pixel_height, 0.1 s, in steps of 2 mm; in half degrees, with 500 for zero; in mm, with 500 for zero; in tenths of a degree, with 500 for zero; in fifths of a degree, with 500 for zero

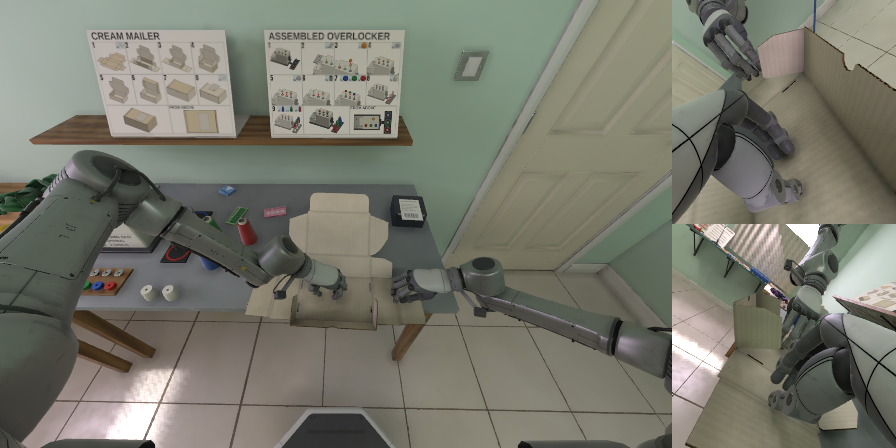R 189 655 328, -47 88 4, -88 -47 8, 8, tips 17 39 134, 25 63 135, 6 63 135, -11 63 131. L -27 669 350, 1 99 10, -100 1 2, 30, tips 15 -26 134, 24 -71 135, 6 -74 135, -11 -75 131. Base. Head 0 46. Camera 1448, 0 72 70, 100 0 0

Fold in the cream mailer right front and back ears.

R405283396500505499501t500500500i500500500m500500500r500501500 L326295383500500500501t500498500i500498501m500500500 B500500500
